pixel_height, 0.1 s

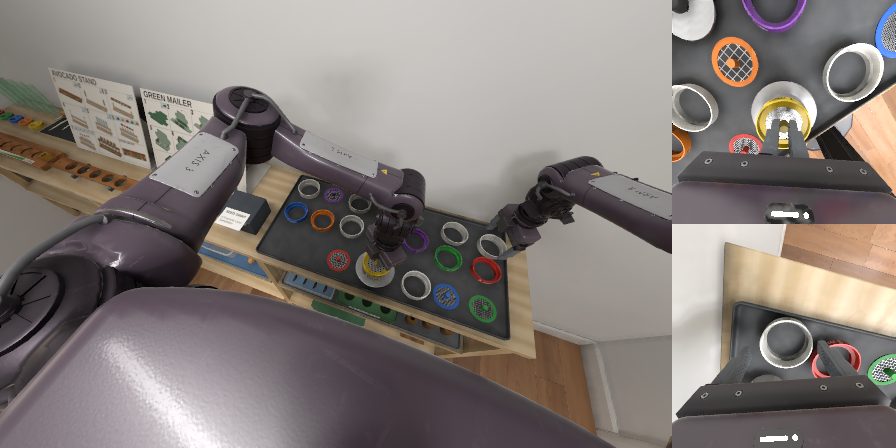R 497 616 327, 0 100 0, -3 0 -100, 95. L 120 597 255, 0 100 0, 42 0 -91, 12. Base. Camera 667, 0 84 54, 100 0 0

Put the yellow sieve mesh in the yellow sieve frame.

R495242045500484500500 L377260068500500500497 B500500500
